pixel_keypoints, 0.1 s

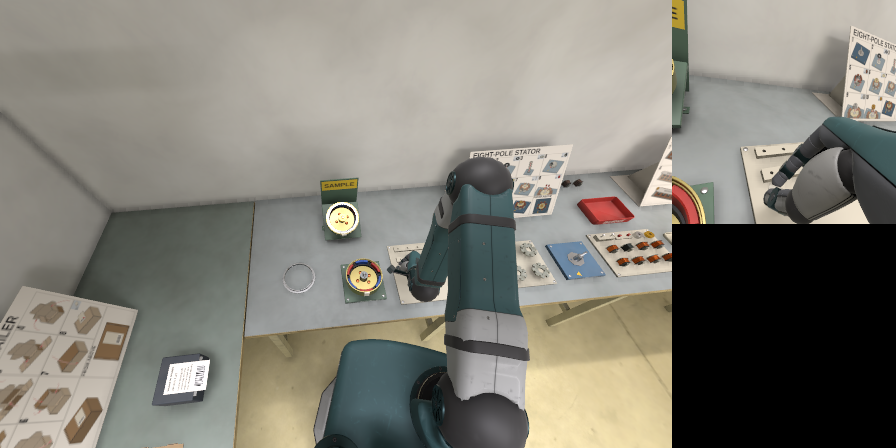R 229 149 966, -30 31 90, 58 -69 44, 0, tips 15 37 124, 16 56 125, 6 44 67. Base. Head 14 55. Camera 1758, 0 -57 -82

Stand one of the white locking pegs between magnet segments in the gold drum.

R589557509566564511570558510t501503499i500497499m500500501 B500500500
